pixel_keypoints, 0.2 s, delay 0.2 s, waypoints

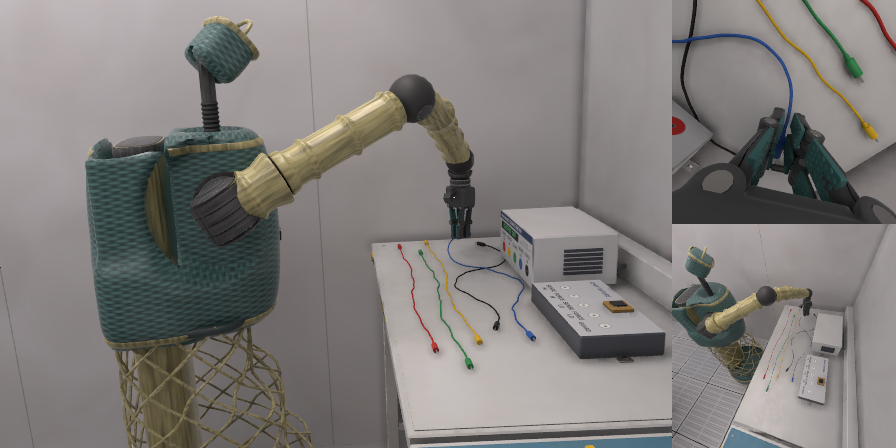R 396 25 2008, 6 97 24, -52 -18 84, 12. Base. Camera 1441, -5 -97 -24

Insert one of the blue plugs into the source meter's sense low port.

R628454426630515428626512425 B500500500
